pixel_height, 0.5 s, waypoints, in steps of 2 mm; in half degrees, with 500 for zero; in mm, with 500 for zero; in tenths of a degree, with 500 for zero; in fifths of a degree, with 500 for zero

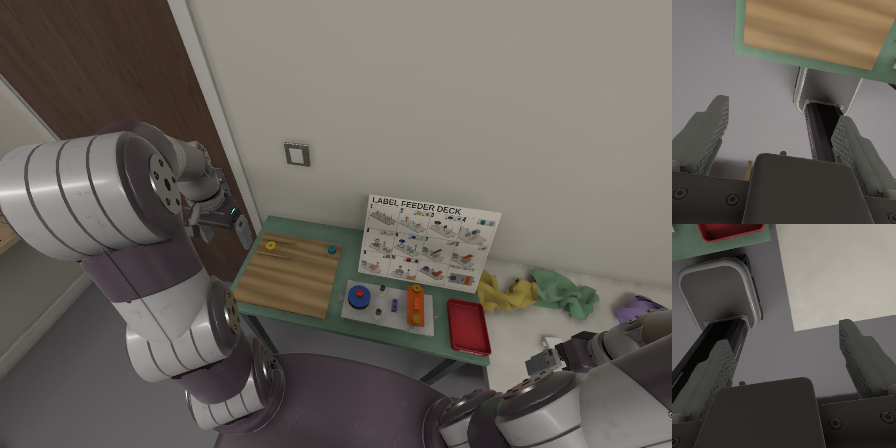R 453 583 106, 1 100 0, 98 -1 -20, 94. L -265 491 379, 0 100 -1, 98 0 -20, 94. Base. Head 12 49. Camera 1694, 0 75 66, 100 0 0

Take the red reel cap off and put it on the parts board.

R560374556500500500500 L226238602500500500500 B549524500
